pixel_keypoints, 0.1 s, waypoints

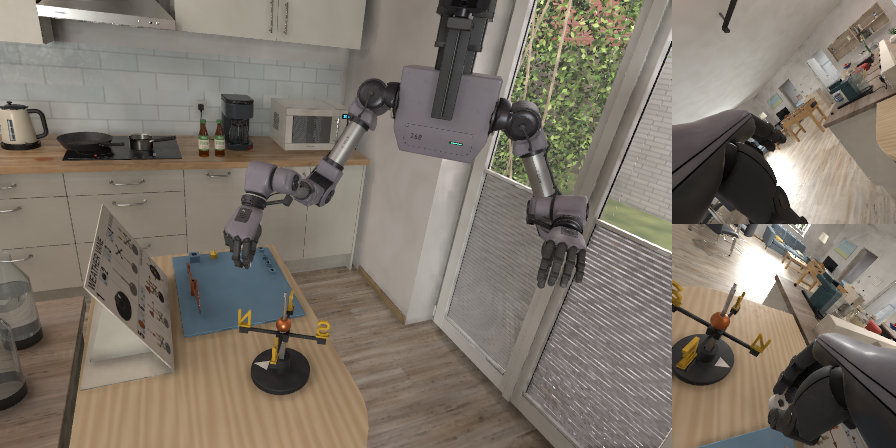R -226 95 1045, -11 91 40, -25 36 -90, 14, tips 15 32 124, 22 61 125, 5 61 125, -12 42 56, -28 39 51. L 450 123 884, -35 93 -9, 36 22 90, 96, tips 15 12 123, 26 -105 124, 5 -106 125, -16 -106 122, -40 -102 103. Base. Camera 765, 11 -90 -42

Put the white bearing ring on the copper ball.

R434495427429559424427566435t502513496i499493498m500494497r500499500l500500500 L722506500703587500708580500 B500500500
